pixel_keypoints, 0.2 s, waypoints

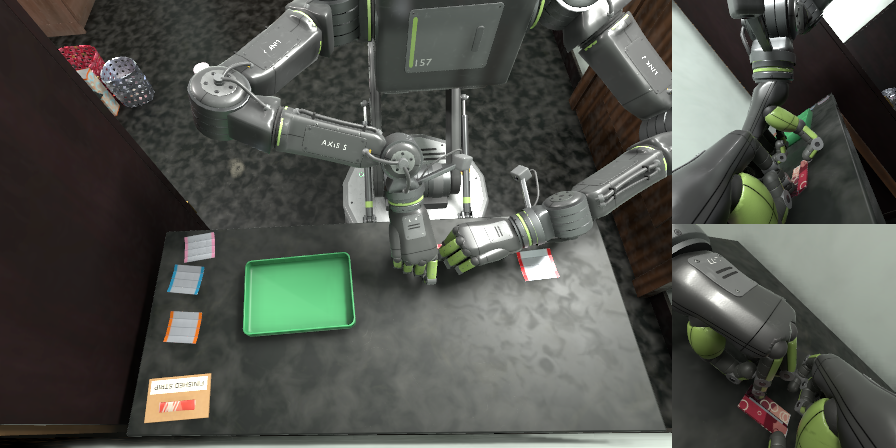R 157 69 769, 11 47 88, 18 86 -48, 30, tips 16 16 107, 16 78 107, 6 44 74, -10 40 66, -21 39 59. L 196 61 760, -51 50 69, 83 8 56, 0, tips 21 -44 80, 17 -48 124, 6 -43 74, -10 -40 67, -22 -39 60. Base. Camera 1512, -9 -44 -89

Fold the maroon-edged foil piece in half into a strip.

R586510492578538492585570495t500500500i500500501m500500500r500500499l500500500 L651501508606549508599549509t500499500i500504499m500500500r500500500l500500500 B500500500
